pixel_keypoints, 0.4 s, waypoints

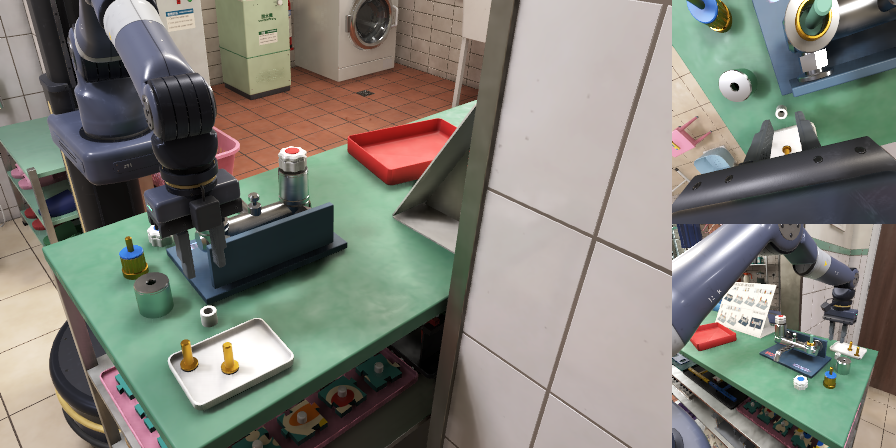R -181 53 769, 0 84 54, 81 -31 49, 34. Base. Camera 552, 1 -84 -54

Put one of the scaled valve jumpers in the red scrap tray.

R357330550351456547386441546 B500500500
